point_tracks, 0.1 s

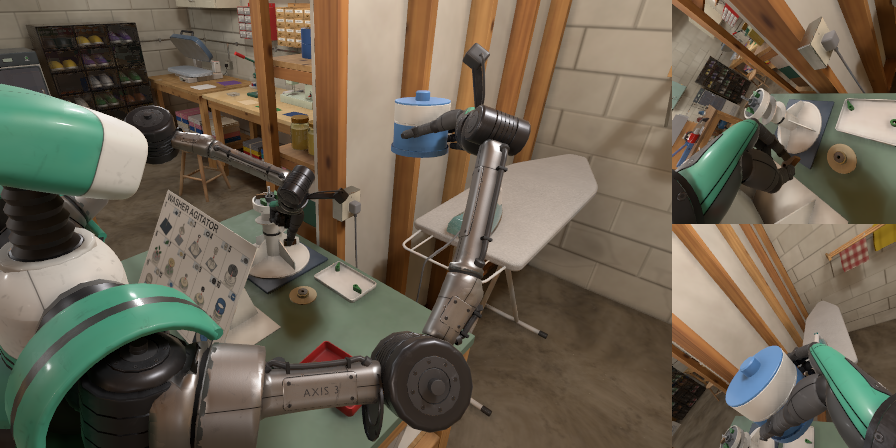R 172 -177 736, -60 -4 80, 76 -31 57, 91, tips 15 -11 123, 20 96 126, 4 95 126, -13 93 122, -28 94 107. L -116 35 991, -17 86 48, 18 51 -84, 0, tips 15 -35 124, 16 -56 126, 6 -44 65, -10 -42 58, -22 -42 52. Base. Camera 738, 0 -87 -50
0: (486.3, 116.1, 0.641)
1: (407.9, 133.0, 0.705)
2: (445.9, 122.6, 0.768)
3: (0.015, -0.011, 0.123)
4: (0.020, 0.096, 0.126)
5: (0.004, 0.095, 0.126)
6: (-0.013, 0.093, 0.122)
7: (-0.028, 0.094, 0.107)
10: (294.4, 194.2, 0.933)
11: (288.8, 239.4, 0.982)
12: (288.1, 235.0, 0.999)
13: (0.015, -0.035, 0.124)
14: (0.016, -0.056, 0.126)
15: (0.006, -0.044, 0.065)
16: (-0.010, -0.042, 0.058)
17: (-0.022, -0.042, 0.052)
base: (0.000, 0.000, 0.000)

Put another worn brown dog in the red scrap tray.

0: (486.4, 116.0, 0.640)
1: (410.6, 132.2, 0.708)
2: (443.5, 123.1, 0.763)
3: (0.016, 0.024, 0.127)
4: (0.020, 0.076, 0.127)
5: (0.004, 0.083, 0.125)
6: (-0.013, 0.090, 0.123)
7: (-0.028, 0.095, 0.107)
10: (298.5, 212.5, 0.903)
11: (292.6, 258.0, 0.953)
12: (293.0, 253.3, 0.970)
13: (0.017, -0.043, 0.122)
14: (0.017, -0.049, 0.124)
16: (-0.010, -0.041, 0.058)
17: (-0.021, -0.041, 0.053)
